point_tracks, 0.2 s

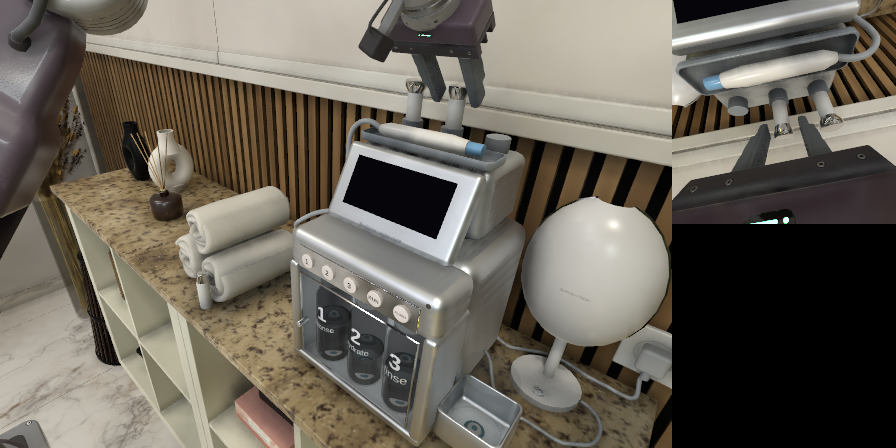R 166 -181 534, 45 36 82, -77 -32 56, 45. Camera 504, 2 -88 -47
0: (435.2, 23.0, 0.436)
1: (479.1, 94.6, 0.516)
2: (434.3, 88.6, 0.553)

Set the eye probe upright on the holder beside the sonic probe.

0: (430.0, 16.3, 0.424)
1: (475.8, 90.7, 0.504)
2: (430.3, 84.8, 0.540)
